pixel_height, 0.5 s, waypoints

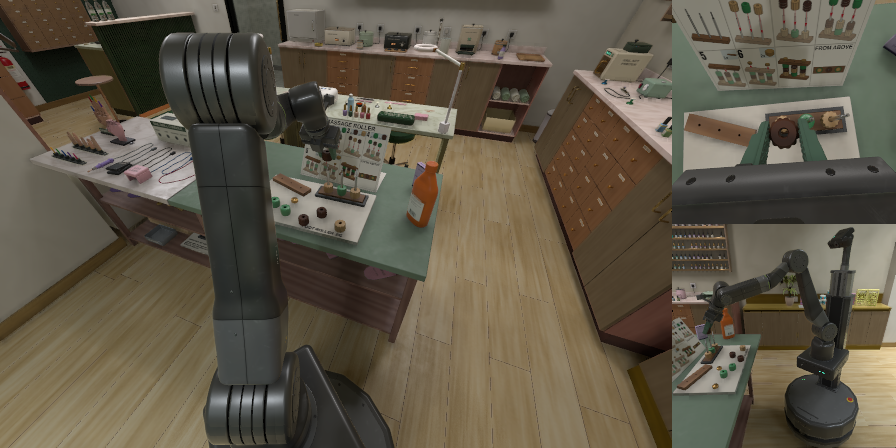R -28 406 765, 18 87 46, 94 0 -35, 33. Base. Head -32 43. Camera 594, 0 68 73, 100 0 0

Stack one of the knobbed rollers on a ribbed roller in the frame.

R327155174500500500468 B500500500 E501500
